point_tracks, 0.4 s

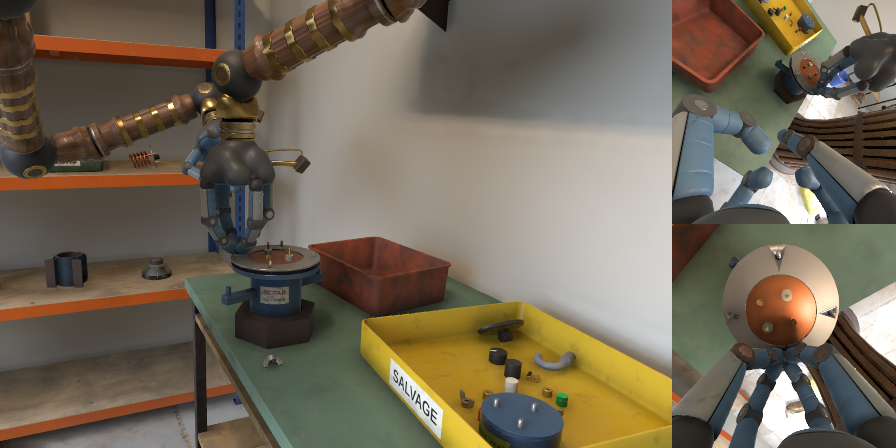R -170 34 919, -4 97 22, -76 12 -64, 7, tips 0 -14 177, 14 1 177, 0 12 177, -13 -1 178. L -221 -81 1148, 32 79 -52, 32 -61 -73, 14, tips 0 0 178, 34 0 132, 0 -34 132, -34 0 132. Base. Camera 401, 4 -97 -22
0: (237.1, 174.1, 0.893)
1: (244.1, 241.6, 0.928)
2: (230.7, 243.7, 0.911)
3: (0.000, -0.014, 0.177)
4: (0.014, 0.001, 0.177)
5: (0.000, 0.012, 0.177)
6: (-0.013, -0.001, 0.178)
10: (221.7, 146.3, 1.210)
11: (235.0, 180.5, 1.136)
12: (232.1, 190.9, 1.161)
13: (0.000, 0.000, 0.178)
14: (0.034, 0.000, 0.132)
15: (0.000, -0.034, 0.132)
16: (-0.034, 0.000, 0.132)
base: (0.000, 0.000, 0.000)

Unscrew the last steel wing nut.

0: (237.5, 174.4, 0.894)
1: (239.3, 241.5, 0.929)
2: (236.3, 244.4, 0.910)
3: (0.000, -0.007, 0.173)
4: (0.007, -0.003, 0.173)
5: (-0.002, 0.001, 0.171)
6: (-0.001, 0.001, 0.171)
10: (221.8, 146.3, 1.210)
11: (235.0, 180.7, 1.136)
12: (232.2, 190.9, 1.161)
13: (0.000, -0.001, 0.178)
16: (-0.034, 0.000, 0.133)
